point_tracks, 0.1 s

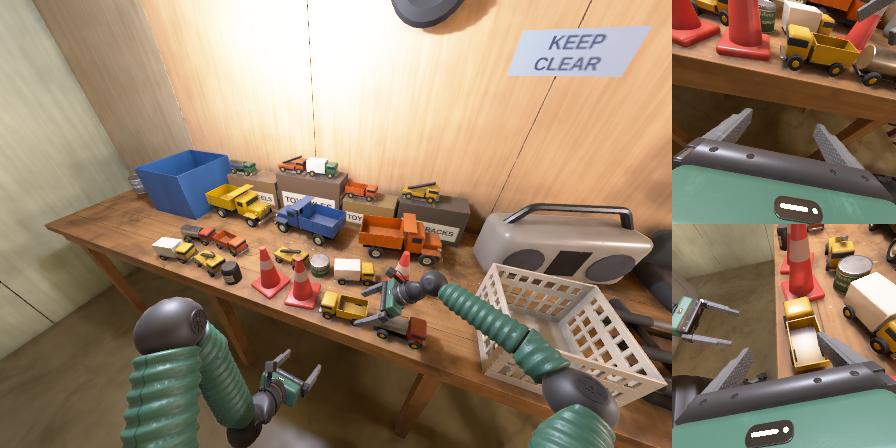R 91 287 769, -70 46 55, 25 -55 79, 110. L -111 454 736, 34 4 94, 91 23 -34, 105. Base. Head 0 35. Camera 1860, 0 -82 -58
0: (390.8, 296.7, 0.703)
1: (358.4, 323.9, 0.718)
2: (364.4, 291.6, 0.820)
10: (280.3, 384.3, 0.623)
11: (318.0, 369.9, 0.715)
12: (285.2, 352.9, 0.757)
base: (0.000, 0.000, 0.000)
head: (-0.001, 0.610)

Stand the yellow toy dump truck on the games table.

0: (390.8, 297.2, 0.701)
1: (358.4, 324.4, 0.715)
2: (364.4, 291.9, 0.818)
10: (279.9, 385.3, 0.621)
11: (317.8, 370.5, 0.713)
12: (284.9, 353.5, 0.755)
base: (0.030, -0.006, -0.007)
